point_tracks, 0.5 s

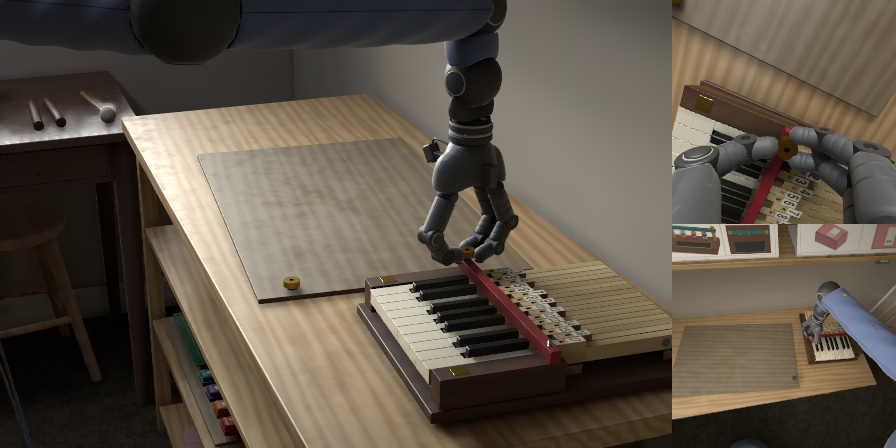R 183 50 1589, 0 93 37, 81 -22 54, 11, tips 0 -17 158, 15 16 159, -15 16 159. Base. Camera 714, -1 -93 -37
0: (467.5, 178.6, 1.544)
1: (455.7, 260.9, 1.581)
2: (472.0, 255.8, 1.597)
3: (0.000, -0.017, 0.158)
4: (0.015, 0.016, 0.159)
5: (-0.015, 0.016, 0.159)
base: (0.000, 0.000, 0.000)

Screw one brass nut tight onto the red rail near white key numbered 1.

0: (466.7, 178.1, 1.546)
1: (455.8, 256.9, 1.594)
2: (470.0, 258.7, 1.588)
3: (0.000, -0.009, 0.153)
4: (0.015, 0.009, 0.156)
5: (-0.015, 0.009, 0.156)
